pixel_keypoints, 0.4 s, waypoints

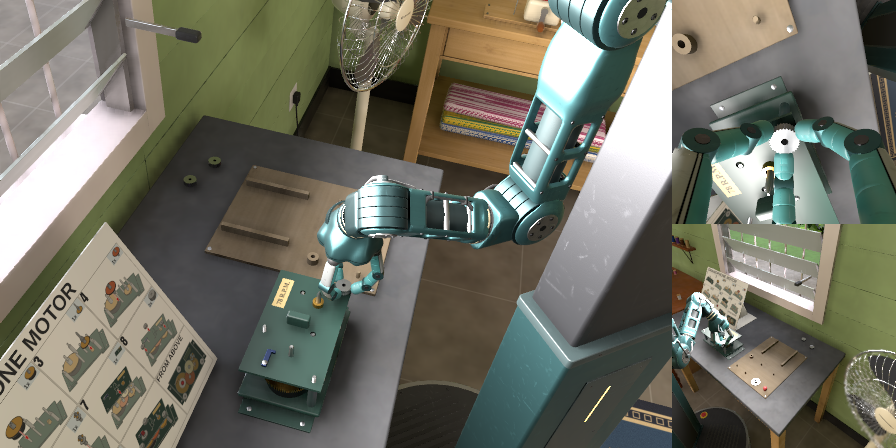R 12 98 1042, -9 71 70, 39 67 -63, 23, tips 0 -20 151, 17 10 152, -16 10 151. Base. Camera 892, 9 -71 -70

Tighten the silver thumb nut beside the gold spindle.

R514512501493582491521595509t500498500i502501500m497502500 B501500500
